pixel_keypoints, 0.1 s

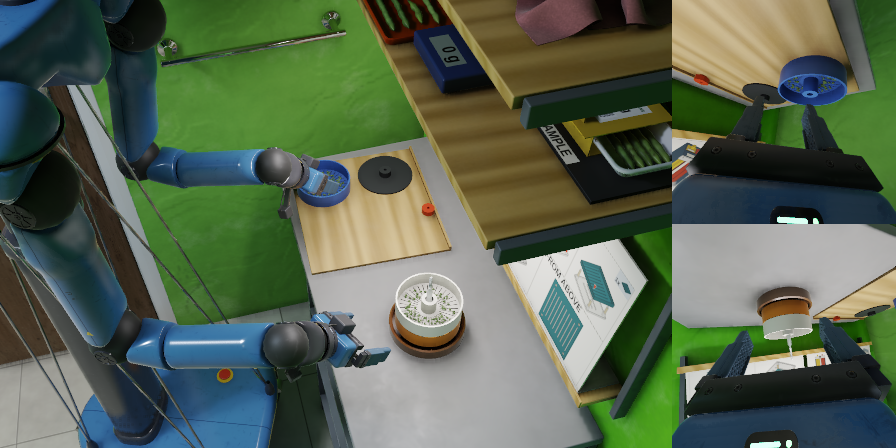R 53 213 1324, 60 7 80, -65 -55 53, 94. L -31 -97 1640, 43 9 90, -80 -42 43, 54. Base. Camera 1258, -4 -67 -74

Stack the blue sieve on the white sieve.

R488673500 L458417515465420515492433519 B500500500
